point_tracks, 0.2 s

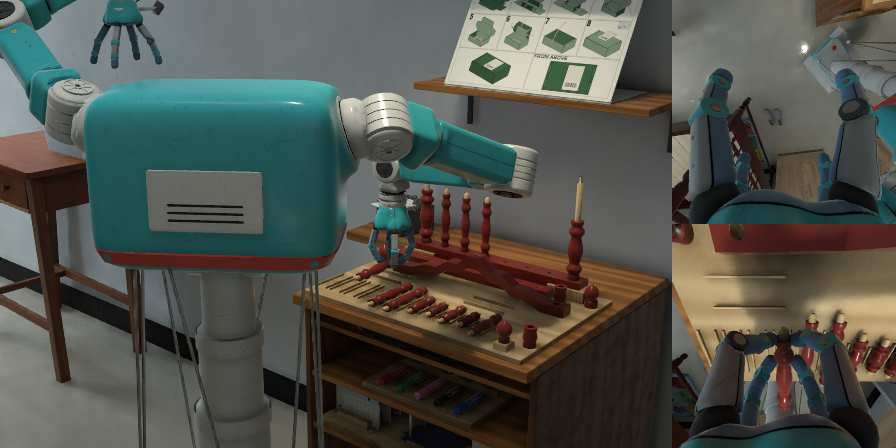R 123 79 1987, 0 96 29, 7 29 -95, 26, tips 0 -19 122, 19 0 123, 0 20 122, -20 0 122. L -462 -362 1986, 1 96 29, 99 2 -11, 126, tips 0 73 123, 73 0 123, 0 -73 123, -73 0 123. Base. Camera 746, -1 -95 -30
0: (391.8, 206.4, 1.952)
1: (389.8, 255.4, 2.009)
2: (392.4, 262.3, 1.965)
3: (0.000, -0.019, 0.122)
4: (0.019, 0.000, 0.123)
5: (0.000, 0.020, 0.122)
6: (-0.020, 0.000, 0.122)
10: (120.8, 2.3, 1.950)
11: (157.4, 58.5, 1.978)
12: (93.0, 58.2, 1.994)
13: (0.000, 0.073, 0.123)
14: (0.073, 0.000, 0.123)
15: (0.000, -0.073, 0.123)
16: (-0.073, 0.000, 0.123)
base: (0.000, 0.000, 0.000)

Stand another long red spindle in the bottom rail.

0: (391.9, 204.9, 1.951)
1: (390.2, 255.1, 2.000)
2: (392.0, 259.7, 1.971)
3: (0.000, -0.012, 0.119)
4: (0.006, -0.001, 0.117)
5: (0.000, 0.009, 0.118)
6: (-0.009, -0.001, 0.118)
10: (120.8, 2.3, 1.950)
11: (157.4, 58.5, 1.978)
12: (93.0, 58.2, 1.993)
